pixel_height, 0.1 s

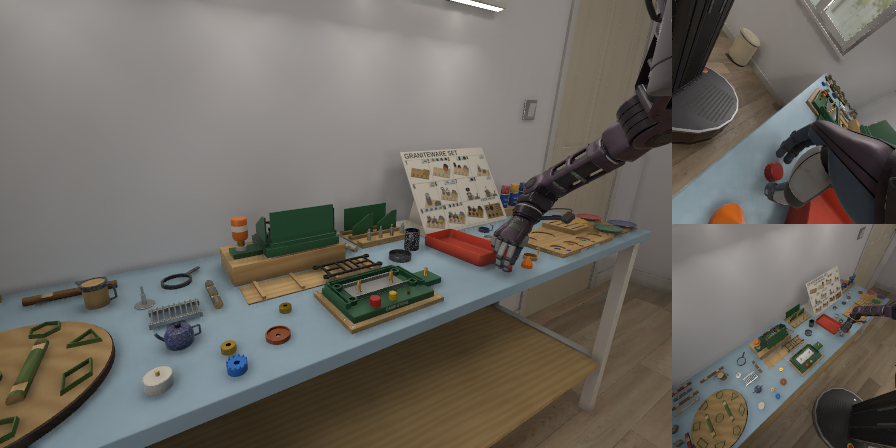R 428 335 749, -8 99 10, -80 0 -60, 32, tips 12 17 104, 20 61 106, 5 62 105, -8 34 55, -18 33 50. Base. Camera 355, 0 29 96, 100 1 0

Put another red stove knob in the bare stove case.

R506265014500500500501t500500500i500500500m500500500r500500500l500500500
